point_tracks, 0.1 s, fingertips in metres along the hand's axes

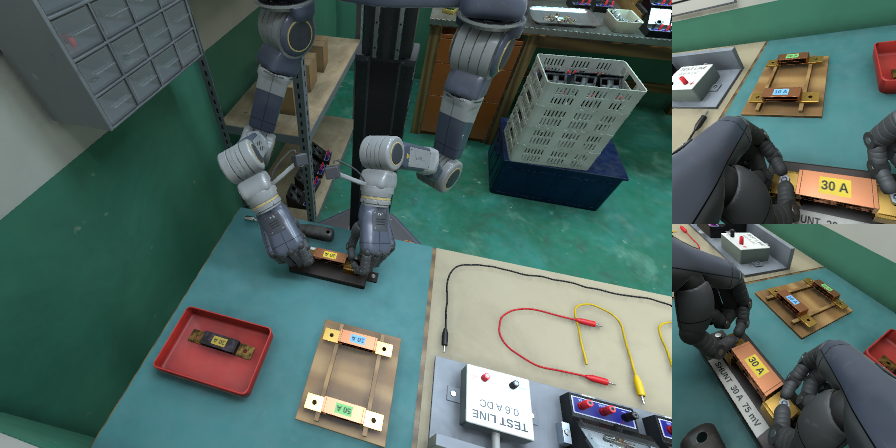R -59 65 725, 36 51 78, 28 73 -62, 0, tips 18 36 107, 19 57 109, 7 43 74, -10 40 65, -21 39 60. L 34 85 706, -35 68 65, -28 -74 62, 0, tips 17 -36 107, 18 -57 109, 7 -43 74, -10 -40 66, -21 -39 60. Base. Camera 633, 0 -64 -77
0: (280.6, 224.5, 0.632)
1: (306.7, 249.1, 0.731)
2: (308.8, 256.4, 0.719)
3 thumb: (0.018, 0.036, 0.107)
4 index: (0.019, 0.057, 0.109)
5 middle: (0.007, 0.043, 0.074)
6 ring: (-0.010, 0.040, 0.065)
7 little: (-0.021, 0.039, 0.060)
10: (375.7, 224.8, 0.629)
11: (349.8, 259.2, 0.712)
12: (352.7, 266.9, 0.700)
13 thumb: (0.017, -0.036, 0.107)
14 index: (0.018, -0.057, 0.109)
15 middle: (0.007, -0.043, 0.074)
16 ring: (-0.010, -0.040, 0.066)
17 little: (-0.021, -0.039, 0.060)
base: (0.000, 0.000, 0.000)

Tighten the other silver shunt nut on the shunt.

0: (280.7, 225.0, 0.632)
1: (306.9, 249.6, 0.731)
2: (308.9, 256.9, 0.719)
3 thumb: (0.018, 0.037, 0.104)
4 index: (0.019, 0.053, 0.106)
5 middle: (0.007, 0.043, 0.073)
7 little: (-0.021, 0.039, 0.058)
10: (376.0, 225.7, 0.629)
11: (350.0, 259.8, 0.713)
12: (352.9, 267.5, 0.700)
13 thumb: (0.018, -0.035, 0.105)
14 index: (0.019, -0.054, 0.106)
